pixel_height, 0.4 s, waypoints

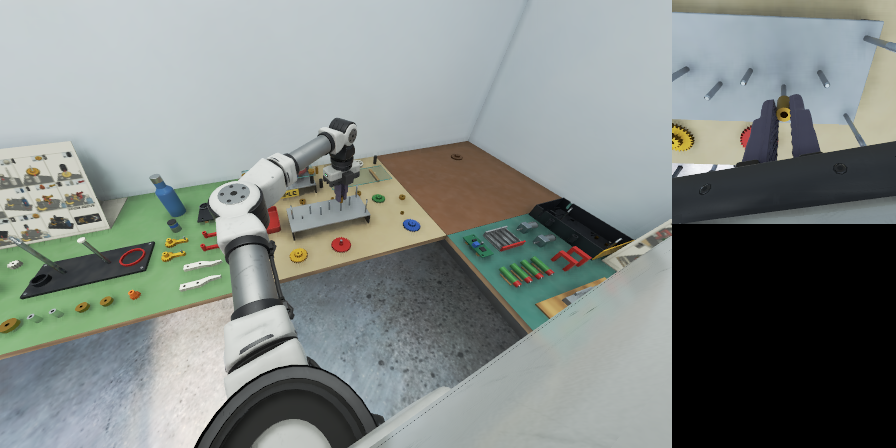R 18 482 615, 0 100 0, 84 0 55, 13. Base. Camera 590, 0 71 71, 100 0 0

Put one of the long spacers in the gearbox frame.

R340198101500500500487
